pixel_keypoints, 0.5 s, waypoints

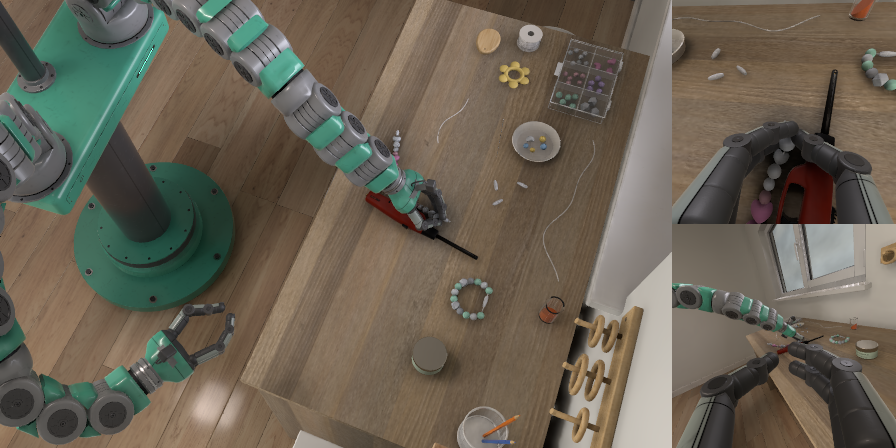R -201 163 1250, 75 -58 32, 65 74 -16, 10, tips 0 -14 145, 12 12 147, -12 12 147. L 226 -21 1548, 69 43 58, -30 90 -31, 1, tips 0 16 144, 12 7 141, -12 -11 148. Camera 1420, -4 -43 -90

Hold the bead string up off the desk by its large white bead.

R344685505391607506404629506t500500500i500500500m500500500 L567432487600476489601468487t500485493i500501499m500525488
